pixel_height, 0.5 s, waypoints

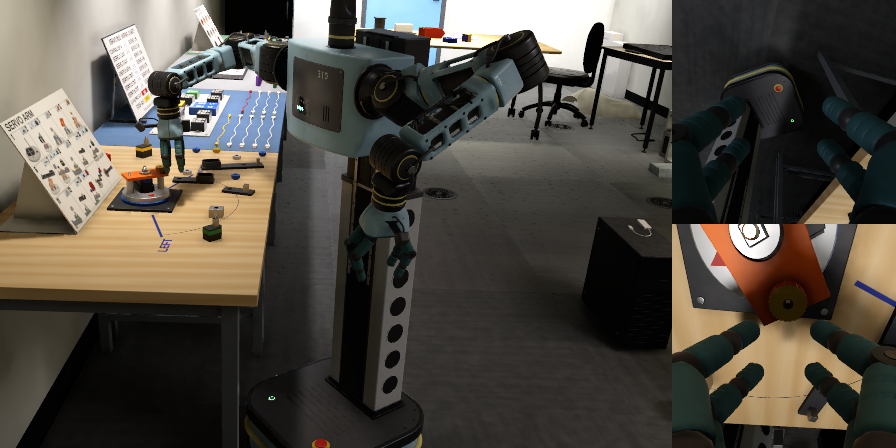R -410 575 1809, 8 100 1, -14 0 99, 35, tips 19 -25 131, 19 26 131, -19 24 131, -19 -24 131. L 105 538 1143, -5 98 17, -96 0 -29, 54, tips 19 35 131, 19 -35 131, -19 -35 131, -19 35 131. Base. Camera 674, 2 37 93, 100 -6 0

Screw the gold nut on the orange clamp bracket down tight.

R167164098500489500501t500499500i500500501m500501500r500499500 L376266136500500500501t500499500i500500500m500500500r500500500 B500500500
